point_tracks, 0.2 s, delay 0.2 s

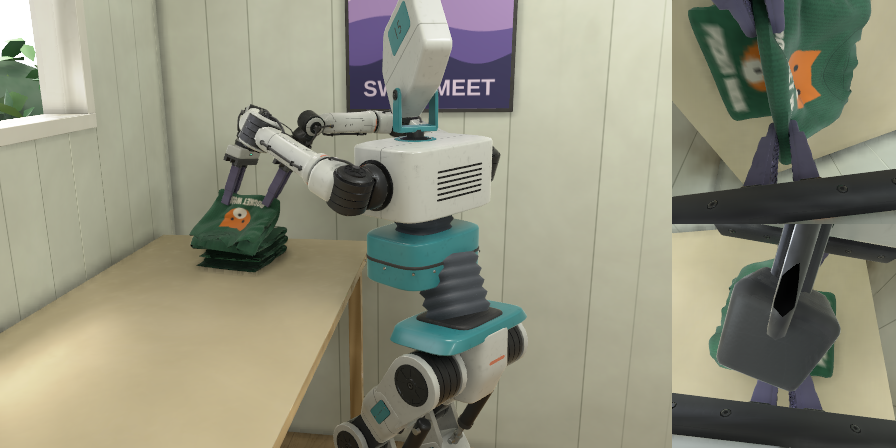R -195 -65 1889, -48 84 25, 32 -10 94, 11. L -319 -71 1931, -33 92 21, -33 10 -94, 14. Base. Camera 1379, -2 -97 -25
0: (287.0, 165.0, 1.859)
1: (265.5, 201.0, 1.874)
2: (270.1, 200.3, 1.904)
10: (239.6, 161.0, 1.906)
11: (224.5, 199.3, 1.915)
12: (230.0, 198.6, 1.947)
base: (0.000, 0.000, 0.000)

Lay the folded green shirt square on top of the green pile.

0: (288.8, 169.2, 1.875)
1: (268.1, 204.8, 1.894)
2: (271.9, 204.0, 1.919)
10: (241.3, 165.2, 1.920)
11: (227.2, 203.2, 1.934)
12: (231.6, 202.4, 1.960)
